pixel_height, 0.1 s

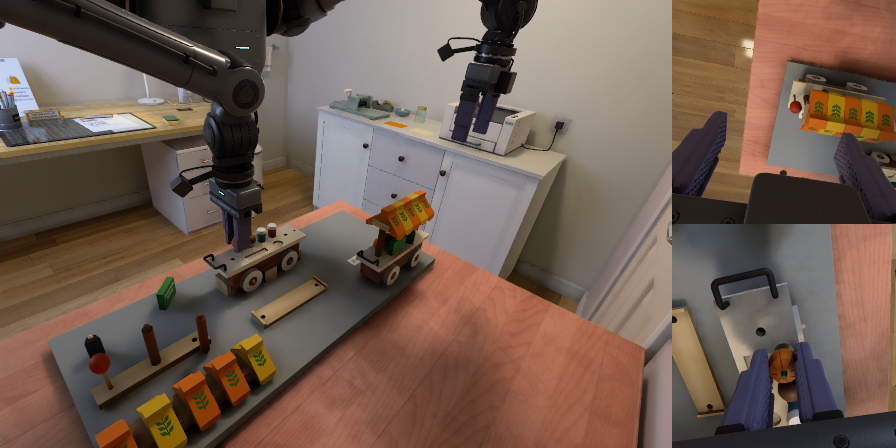R -155 372 540, 0 100 0, -73 0 68, 22. L 286 155 673, 0 100 0, -67 0 -74, 94. Base. Camera 486, 5 51 86, 100 -9 0

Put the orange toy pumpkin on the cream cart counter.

R237240113500499500478 B500500500
